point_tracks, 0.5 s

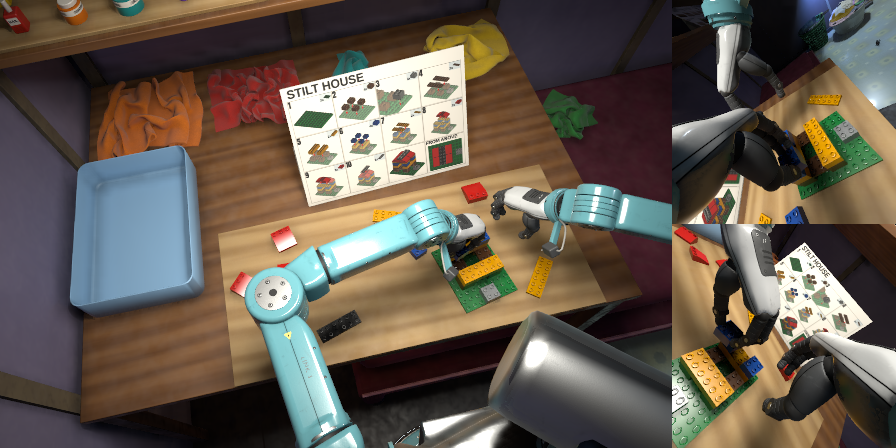R 363 -2 1024, 6 45 89, -61 -68 39, 48, tips 15 15 124, 23 78 125, 6 78 125. L 259 50 1032, 6 46 88, -84 50 -20, 25, tips 15 -27 124, 24 -67 125, 6 -67 125. Base. Camera 1851, -7 -46 -89
0: (526.6, 192.9, 0.918)
1: (522.6, 233.6, 1.011)
2: (498.1, 211.3, 1.038)
3: (0.015, 0.015, 0.124)
4: (0.023, 0.078, 0.125)
5: (0.006, 0.078, 0.125)
10: (469.4, 220.3, 0.926)
11: (450.6, 252.7, 1.028)
12: (467.6, 241.7, 1.037)
13: (0.015, -0.027, 0.124)
14: (0.024, -0.067, 0.125)
15: (0.006, -0.067, 0.125)
base: (0.000, 0.000, 0.000)

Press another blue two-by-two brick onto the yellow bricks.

0: (540.0, 189.5, 0.919)
1: (535.6, 230.0, 1.012)
2: (509.6, 209.3, 1.038)
3: (0.015, 0.016, 0.124)
4: (0.023, 0.077, 0.125)
10: (509.4, 229.3, 0.936)
11: (488.9, 257.7, 1.040)
12: (501.8, 252.6, 1.043)
13: (0.019, -0.064, 0.107)
14: (0.021, -0.048, 0.119)
15: (0.005, -0.047, 0.117)
